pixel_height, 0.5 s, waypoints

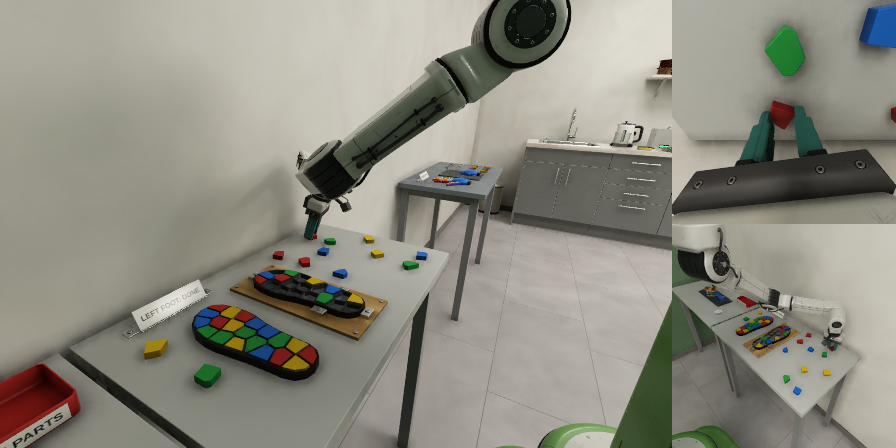R -70 390 1011, -26 96 8, -27 0 -96, 28. Base. Camera 414, 1 33 94, 100 -3 0

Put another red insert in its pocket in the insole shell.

R312223062500523500472
